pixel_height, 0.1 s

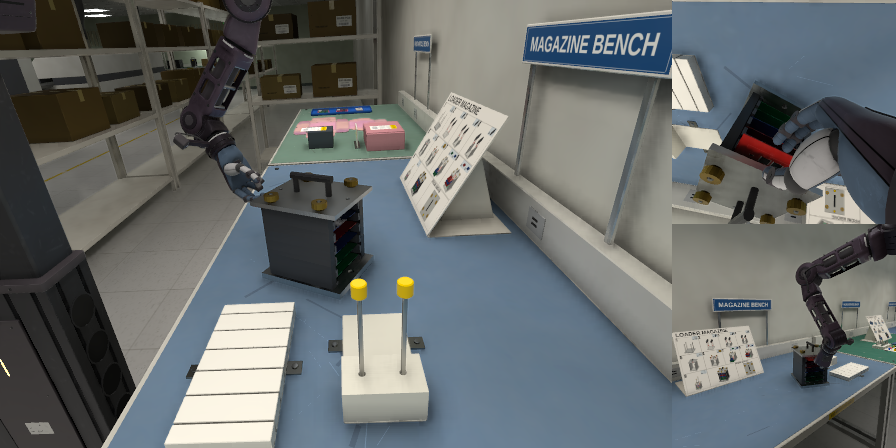R -172 251 717, 76 12 -64, -2 99 17, 25, tips 13 21 104, 20 58 106, 5 58 105, -8 34 55, -18 33 50. Base. Camera 415, -2 43 90, 100 6 0

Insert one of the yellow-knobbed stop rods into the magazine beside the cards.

R260188164500500500499t500500500i500501500r500500500l500500500
